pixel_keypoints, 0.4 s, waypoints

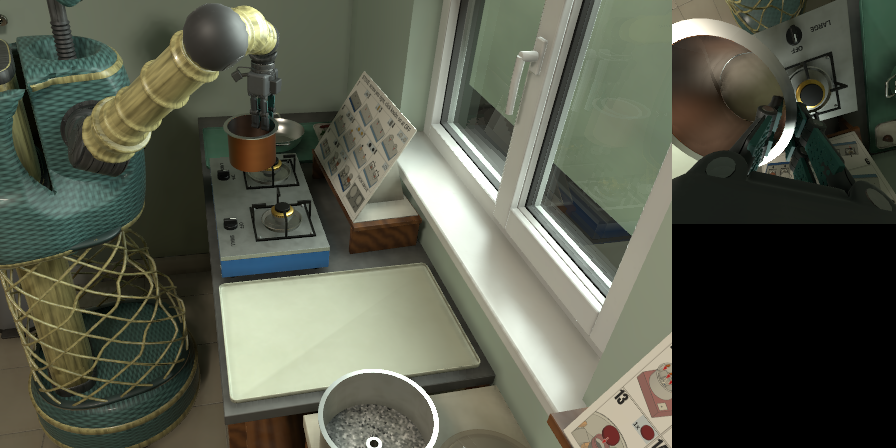R -205 -287 1643, -7 82 56, 38 -50 78, 15. Base. Camera 1006, 5 -82 -57

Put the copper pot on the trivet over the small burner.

R455308442451374445455370439
